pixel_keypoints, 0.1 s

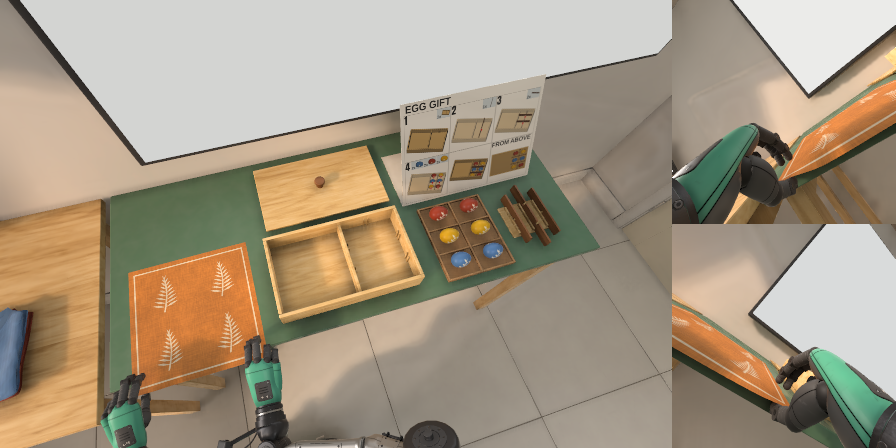R -193 304 852, -19 -39 90, -14 -90 -42, 25, tips 15 25 124, 24 66 125, 6 64 125, -10 40 66, -21 39 59. L -453 375 813, -28 -36 89, 22 88 42, 23, tips 15 -27 124, 24 -64 125, 7 -64 125, -10 -40 67, -21 -39 59. Base. Camera 909, 1 -46 -89

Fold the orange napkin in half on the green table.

R420744494422693493418675497t500504500i500496500m500495500r500500500l500500500 L292808494308747493302732496t500496500i500505500m500505500r500499500l500500500 B500500500
